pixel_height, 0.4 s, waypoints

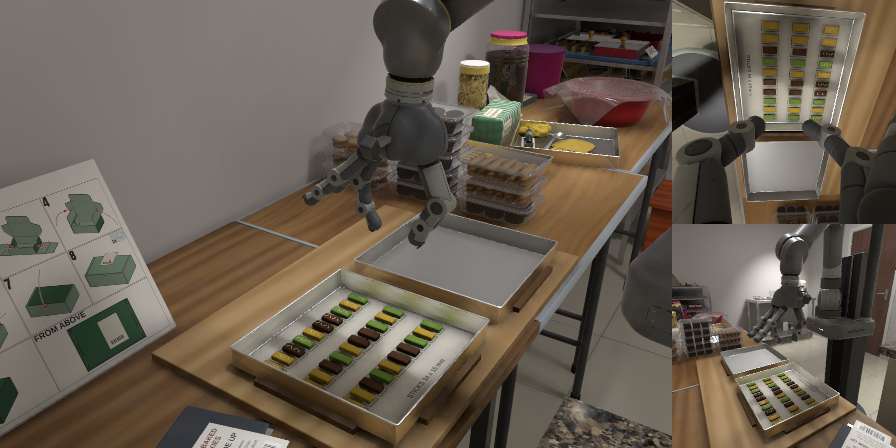R 80 380 802, -5 100 4, -81 -7 58, 45, tips 0 -35 176, 30 124 158, 0 33 178, -30 123 159. Camera 608, 0 43 90, 100 1 0

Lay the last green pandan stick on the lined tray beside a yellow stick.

R371206265496500493501t500500500i500501500m500501500r500502498
